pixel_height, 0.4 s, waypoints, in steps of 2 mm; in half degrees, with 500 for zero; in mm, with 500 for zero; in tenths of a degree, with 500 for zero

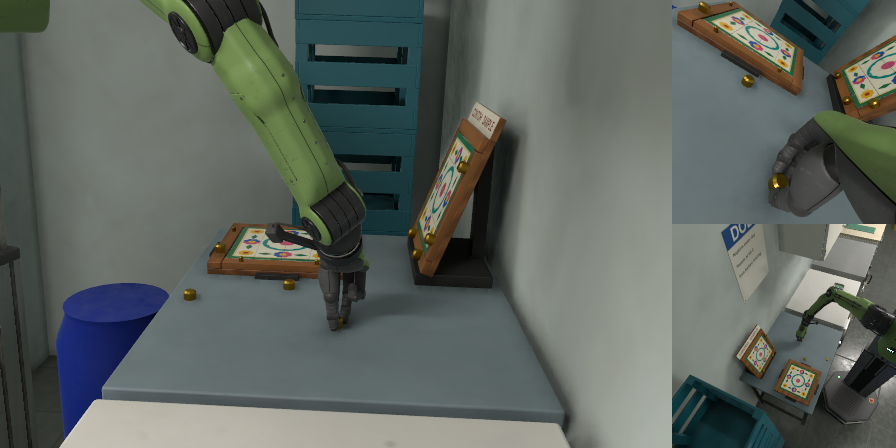R 15 427 973, 1 100 0, 23 0 97, 14, tips 15 31 125, 24 61 125, 6 60 126, -10 40 64. Base. Camera 1283, 1 27 96, 100 -3 0

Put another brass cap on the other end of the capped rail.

R336311432500499504486t501514496i499492498m500493497r500500496 B500500500
